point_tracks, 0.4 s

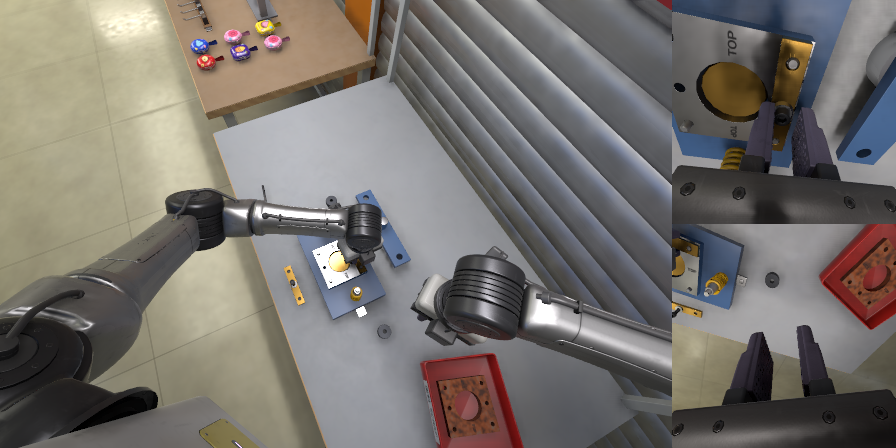R 164 151 489, 0 40 91, 84 50 -22, 25. L 55 77 762, -1 41 91, 91 -37 18, 19. Base. Head 33 66. Camera 799, 0 -41 -91
0: (463.9, 303.1, 0.379)
1: (422.5, 306.9, 0.494)
2: (447.5, 322.5, 0.484)
10: (360.6, 235.3, 0.653)
11: (363.3, 249.9, 0.765)
12: (349.5, 256.0, 0.758)
base: (0.000, 0.000, 0.000)
head: (0.575, 1.151)

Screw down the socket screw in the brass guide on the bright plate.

0: (465.0, 301.1, 0.379)
1: (423.4, 305.3, 0.494)
2: (448.5, 320.7, 0.484)
10: (358.0, 224.7, 0.661)
11: (361.2, 240.4, 0.774)
12: (348.1, 246.1, 0.768)
head: (0.573, 1.151)
